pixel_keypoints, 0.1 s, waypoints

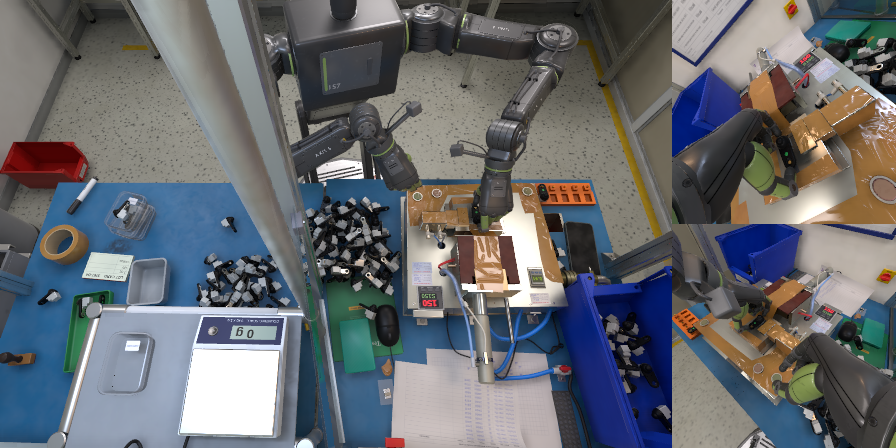R 201 -121 953, 46 4 89, 35 91 -22, 6, tips 15 32 125, 15 62 126, 7 43 74, -10 40 66, -21 39 59. L 363 -22 972, 3 40 92, 1 -92 40, 34, tips 15 -13 111, 15 -80 112, 6 -43 74, -10 -40 66, -22 -39 59. Base. Camera 1014, -3 -41 -91

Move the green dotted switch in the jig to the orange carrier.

R550413470560418479567435476t500500500i499500500m500500499r500500499l500500500 L655454502638474500640498504t500501501i501504496m500500500r500500500l501500499 B500501500
